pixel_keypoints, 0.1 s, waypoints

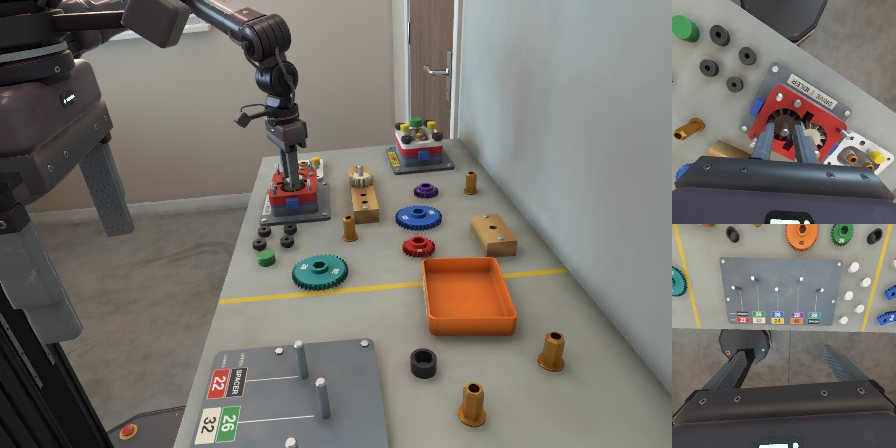R -165 25 305, 9 87 49, 14 48 -87, 110. L -99 -108 992, 8 87 49, -45 -41 79, 28. Base. Camera 470, -9 -87 -49

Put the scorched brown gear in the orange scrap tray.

R179283500 L448352506451425505459436505 B500500500
